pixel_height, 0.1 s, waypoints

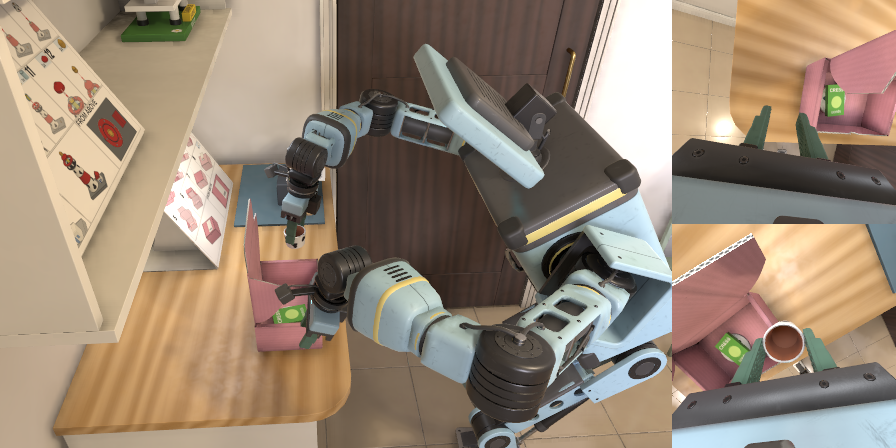R -96 766 1039, -16 98 6, 31 -1 95, 51. L -56 778 728, -34 92 19, 1 -20 98, 35. Base. Camera 915, 0 58 81, 100 0 0

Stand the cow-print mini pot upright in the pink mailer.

R292249136499486500497 L306332138 B500500500
